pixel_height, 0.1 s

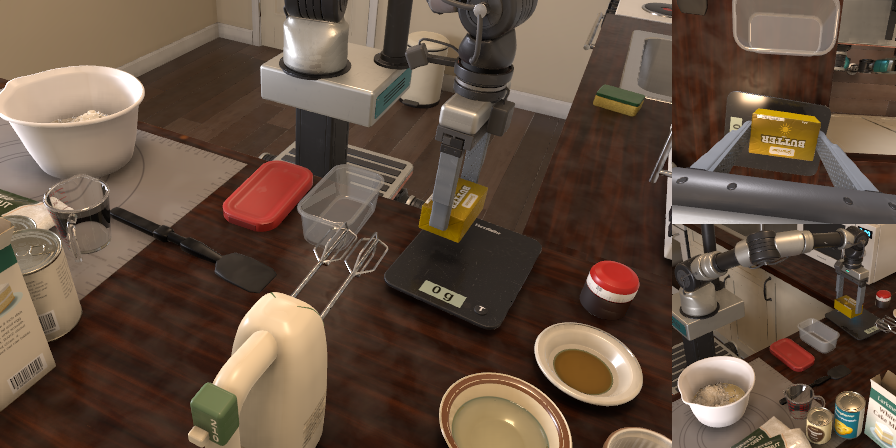R 191 457 670, 0 100 1, 52 0 86, 98. Camera 557, 3 60 80, 100 -5 0

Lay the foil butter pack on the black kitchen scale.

R474219077499502500498
